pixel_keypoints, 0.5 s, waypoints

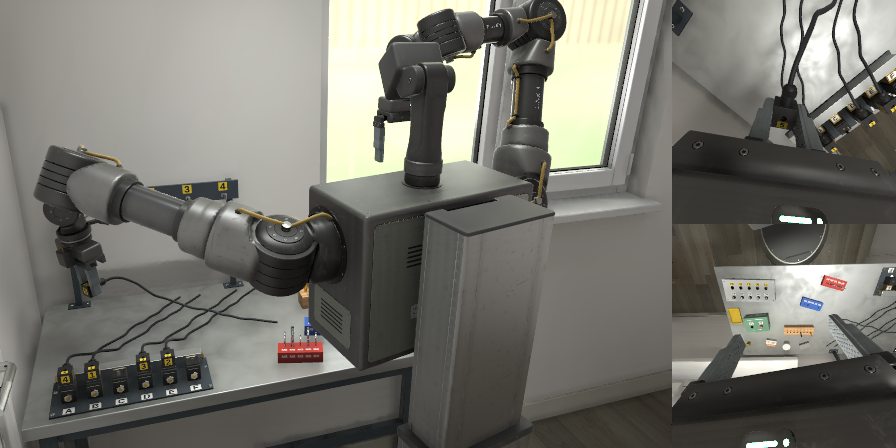R 142 -153 1280, -2 93 37, -85 17 -49, 110. L -549 142 1340, 7 88 47, 80 24 -56, 27. Base. Camera 806, 2 -93 -37

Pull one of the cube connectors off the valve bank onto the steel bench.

R568309500588388500540398500 L236597540246667535242663524 B500500500
